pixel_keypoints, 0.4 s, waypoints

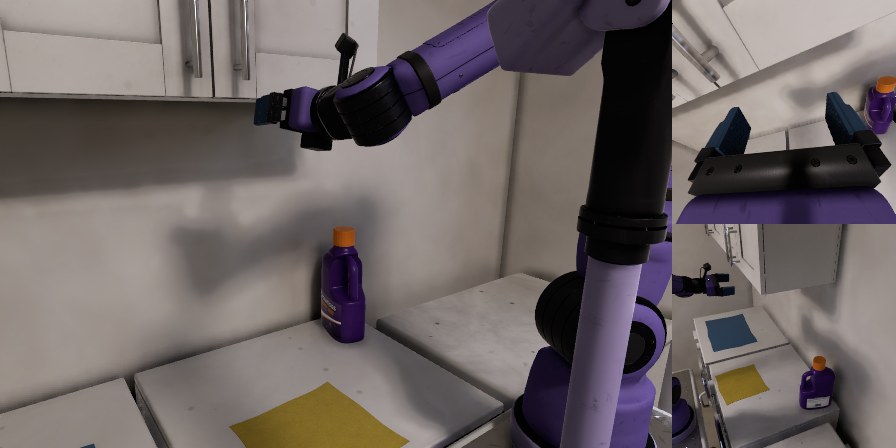R -67 -160 701, -59 -11 80, 80 7 60, 94. Camera 584, 1 -97 -24

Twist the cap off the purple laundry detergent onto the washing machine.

R548341586476324589516404555
